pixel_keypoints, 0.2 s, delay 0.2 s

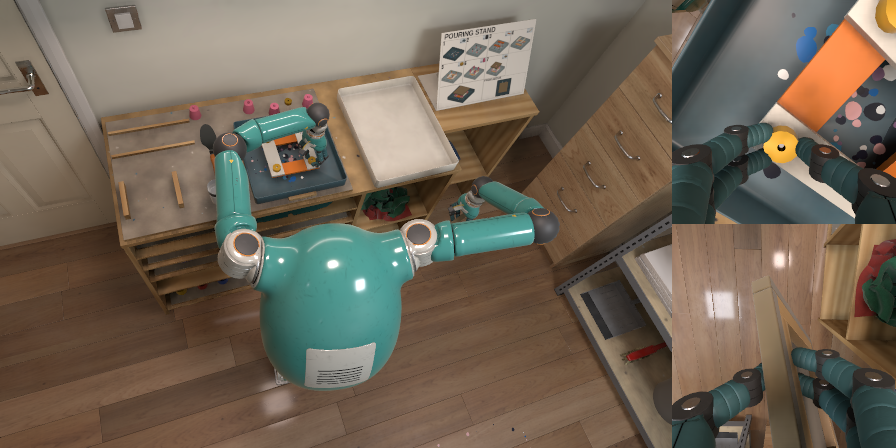R 442 -12 1757, -13 45 89, -38 -85 37, 9, tips 0 -13 144, 12 13 145, -12 11 146. L -85 -229 1692, -13 45 88, -81 -56 17, 17, tips 0 17 145, 12 -17 146, -12 -17 146. Base. Camera 1476, 13 -45 -88

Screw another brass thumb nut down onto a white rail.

R632470500621496501619491499t500519491i500483493m500486494 L479370501476397502475405500t500484493i500513496m500510496
